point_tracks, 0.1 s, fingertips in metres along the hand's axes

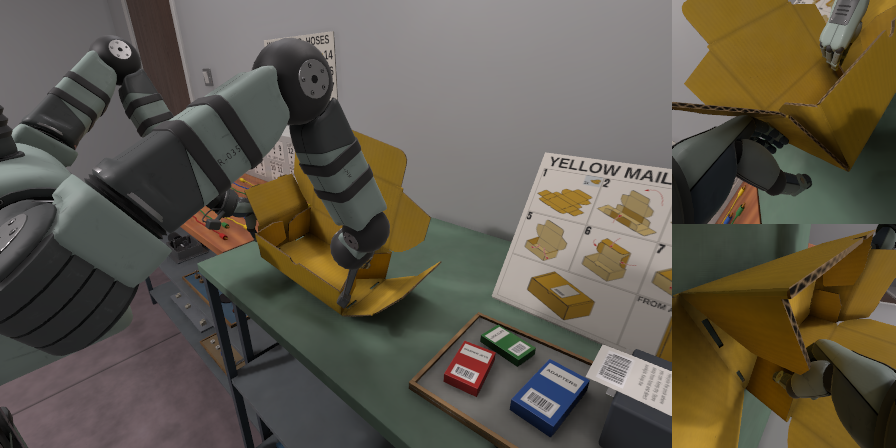R 69 87 795, 61 40 68, -59 -34 73, 0, tips 15 44 101, 13 52 106, 6 38 53, -8 36 47. L -148 24 887, 37 78 50, -84 51 -18, 49, tips 13 -8 104, 15 -68 105, 3 -71 105, -10 -72 102. Base. Camera 1317, -6 -91 -41
0: (332.9, 243.3, 0.713)
1: (370.8, 266.1, 0.787)
2: (364.6, 262.1, 0.802)
3 thumb: (0.015, 0.044, 0.101)
4 index: (0.013, 0.052, 0.106)
5 middle: (0.006, 0.038, 0.053)
6 ring: (-0.008, 0.036, 0.047)
10: (247.6, 191.2, 0.827)
11: (259.3, 240.8, 0.881)
12: (284.9, 225.7, 0.893)
13 thumb: (0.013, -0.008, 0.104)
14 index: (0.015, -0.068, 0.105)
15 middle: (0.003, -0.071, 0.105)
16 ring: (-0.010, -0.072, 0.102)
base: (0.000, 0.000, 0.000)

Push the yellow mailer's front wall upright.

0: (330.9, 246.1, 0.718)
1: (368.0, 269.4, 0.792)
2: (361.8, 265.5, 0.807)
3 thumb: (0.019, 0.075, 0.077)
4 index: (0.024, 0.008, 0.073)
5 middle: (0.005, 0.038, 0.053)
10: (259.5, 190.7, 0.844)
11: (264.9, 240.3, 0.895)
12: (292.6, 229.1, 0.902)
13 thumb: (0.013, -0.007, 0.104)
14 index: (0.017, -0.072, 0.105)
